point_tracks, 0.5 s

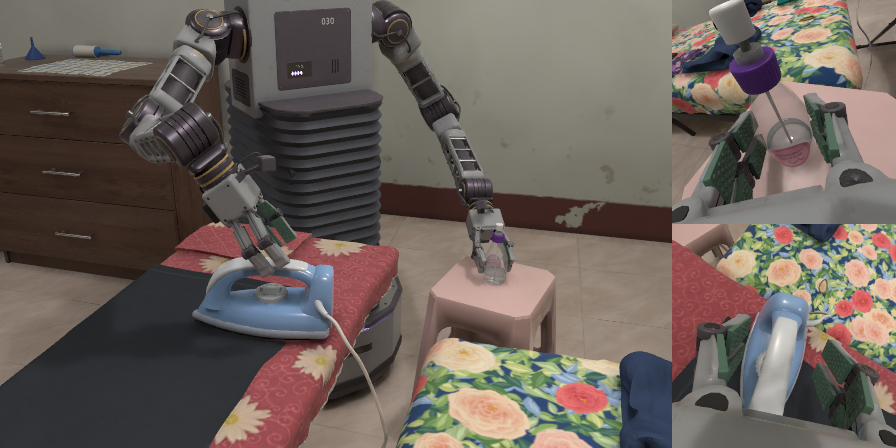R -95 43 1037, 56 77 31, -5 40 -91, 81. L 388 91 1567, 7 77 -64, -100 4 -6, 55. Camera 781, -2 -92 -39
0: (230.3, 191.3, 1.000)
1: (279.9, 236.6, 1.083)
2: (271.3, 264.2, 0.991)
10: (483.6, 222.5, 1.643)
11: (479.0, 261.0, 1.565)
12: (509.4, 259.7, 1.569)

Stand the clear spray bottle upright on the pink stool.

0: (238.1, 208.1, 1.010)
1: (286.6, 251.6, 1.093)
2: (279.1, 280.2, 1.001)
10: (483.3, 225.7, 1.647)
11: (480.9, 264.2, 1.568)
12: (506.9, 263.1, 1.572)
